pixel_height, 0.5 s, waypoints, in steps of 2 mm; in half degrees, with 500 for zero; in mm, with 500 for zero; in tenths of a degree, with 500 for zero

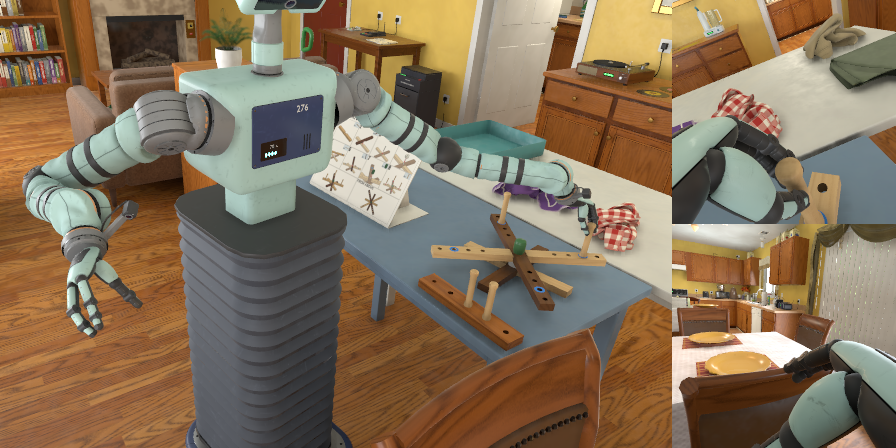R -291 494 631, 66 66 -36, -24 -28 -93, 81, tips 13 -10 103, 18 89 104, 3 90 105. L 725 664 1295, 30 90 -31, -75 2 -66, 10, tips 12 -27 104, 21 -50 106, 6 -49 105. Base. Camera 1606, 2 47 88, 100 -5 0

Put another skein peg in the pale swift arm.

R116312556500500500500 L588229471500500500521t500510500i500488500m500488500 B500500500
